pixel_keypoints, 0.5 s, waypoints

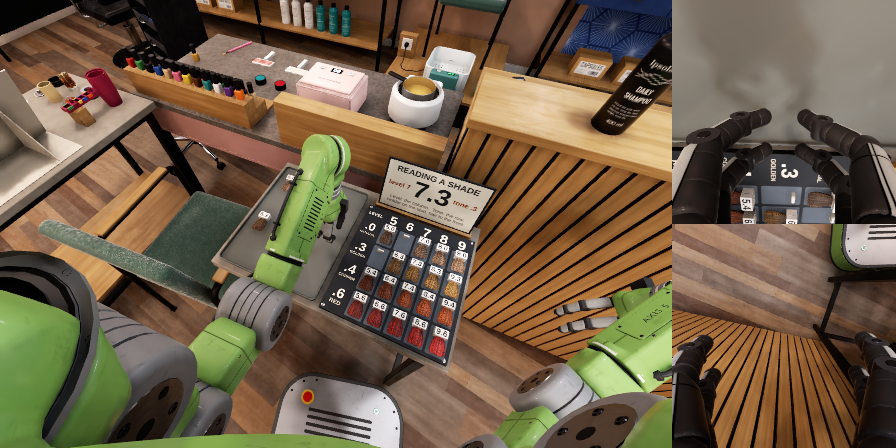R 554 215 607, 0 55 83, -98 -15 10, 126, tips 18 -74 147, 18 74 147, -18 74 147, -18 -74 147. L -17 12 763, 1 56 83, 42 -75 51, 23, tips 19 20 147, 18 -20 147, -18 -19 146, -18 19 146. Base. Head 10 56. Camera 700, 0 -55 -83

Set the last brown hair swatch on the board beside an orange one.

R813624500799661500725641500 L422434556435470546428485553i500500500m500500500r500500500 B500500500
